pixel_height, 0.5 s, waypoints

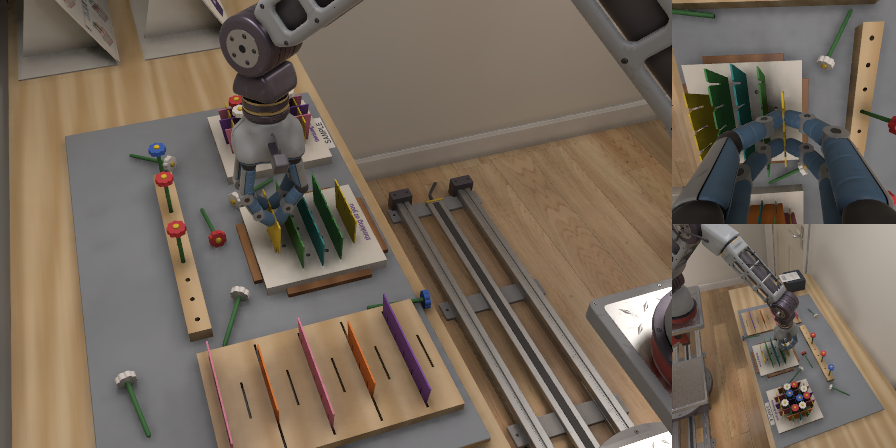R -88 690 743, -1 99 -11, -96 -4 -29, 0, tips 18 -6 146, 18 6 147, -18 7 146, -18 -6 146. Base. Camera 777, 0 70 72, 100 0 0

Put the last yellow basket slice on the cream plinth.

R269213080508500499500t500511495i500484492m500485493r500516492
